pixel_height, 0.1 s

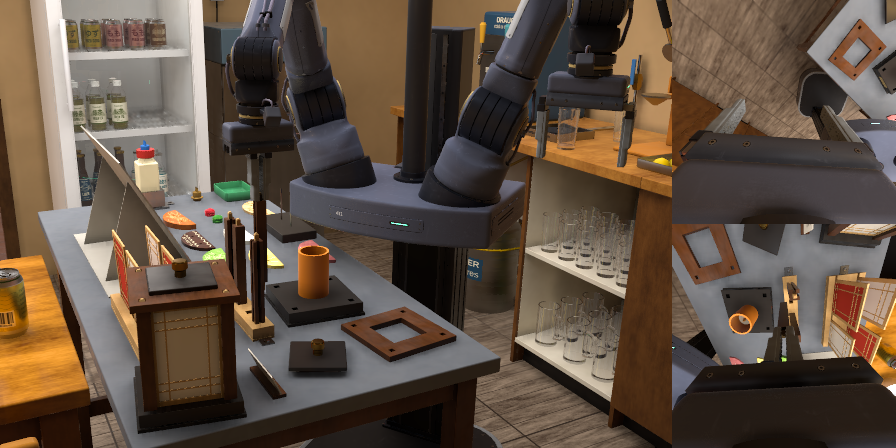R -128 340 1225, 0 100 0, -90 -1 -43, 6. L 379 246 1124, 0 100 0, -88 0 48, 110. Base. Camera 584, 0 31 95, 100 -1 0

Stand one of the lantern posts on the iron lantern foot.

R281170279500502500494 L580153338500500500500 B500500500
